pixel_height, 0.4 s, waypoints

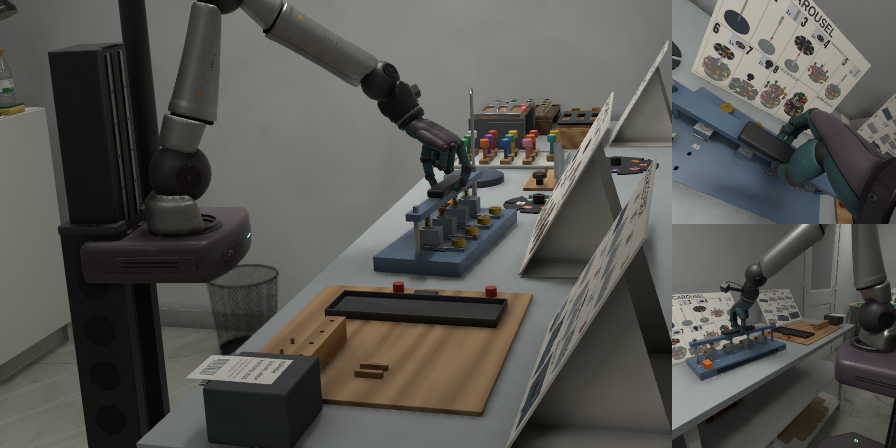R 188 441 1953, 4 100 0, 91 -4 -42, 33, tips 15 23 124, 24 70 125, 6 71 125, -10 42 56, -22 41 51. Base. Camera 568, -2 25 97, 100 6 0

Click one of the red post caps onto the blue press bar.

R446183126500500500507t500497500i500503500m500504500r500500503l500499503 B500500500
